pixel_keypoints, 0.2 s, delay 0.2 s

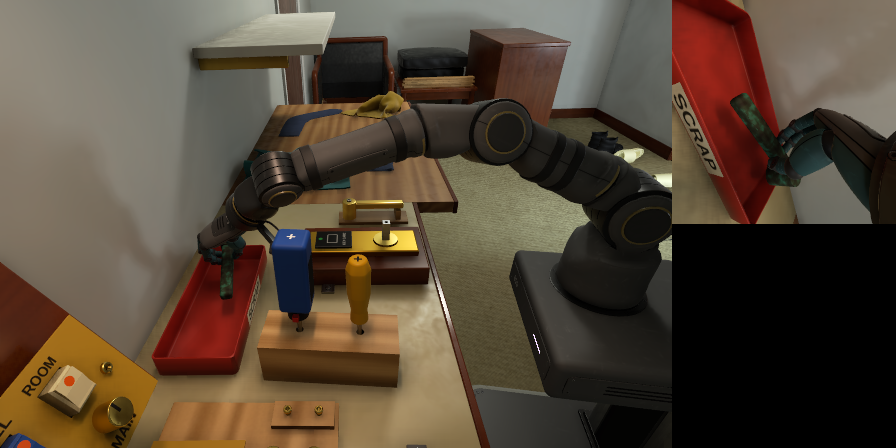R -193 57 690, -5 51 86, -98 13 -13, 14, tips 12 25 104, 19 52 105, 5 52 105. Base. Camera 487, -3 -84 -53

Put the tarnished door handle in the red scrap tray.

R379506513398555508387558510t501522491i499489496m500489495 B500500500
